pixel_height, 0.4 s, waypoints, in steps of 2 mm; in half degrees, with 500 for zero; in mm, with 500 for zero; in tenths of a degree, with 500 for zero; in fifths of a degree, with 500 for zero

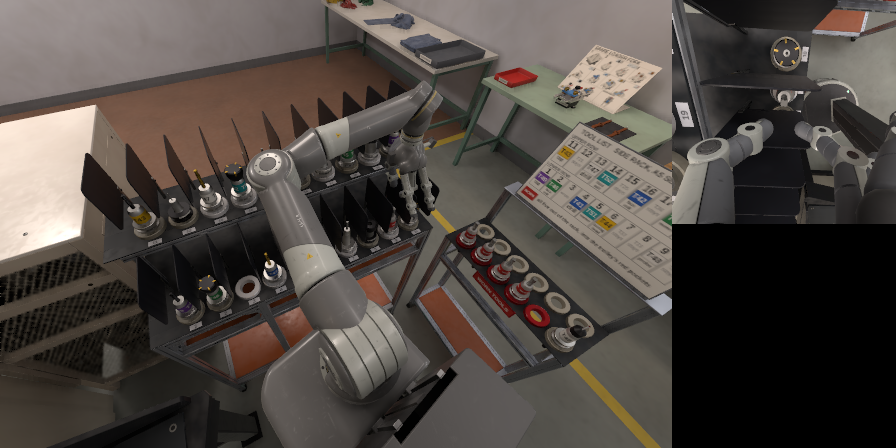R 203 621 638, -1 100 0, 44 0 -90, 27, tips 0 -26 176, 30 124 157, 0 24 178, -30 121 160. Base. Head -40 52. Camera 1844, 0 79 62, 100 0 0

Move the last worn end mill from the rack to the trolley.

R392210551501500499501t500500500i500500500m500500500r500504496 B500500500
